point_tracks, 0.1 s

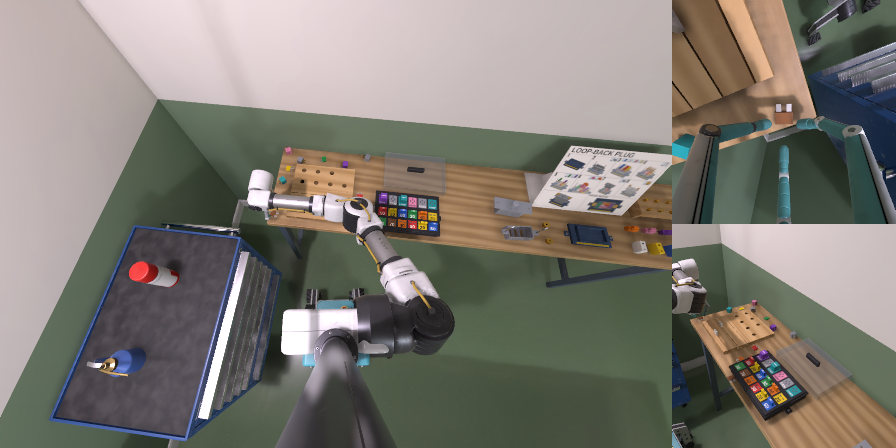R -313 -67 1170, -16 28 95, -84 47 -28, 43, tips 0 -28 199, 24 14 199, -24 14 200. Base. Camera 1091, 0 -36 -93
0: (265.5, 199.2, 1.057)
1: (274.4, 205.7, 1.179)
2: (262.0, 211.8, 1.162)
3: (0.000, -0.028, 0.199)
4: (0.024, 0.014, 0.199)
5: (-0.024, 0.014, 0.200)
base: (0.000, 0.000, 0.000)

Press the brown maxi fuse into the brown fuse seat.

0: (266.6, 200.9, 1.072)
1: (275.2, 207.0, 1.194)
2: (263.1, 213.2, 1.176)
5: (-0.024, 0.013, 0.200)
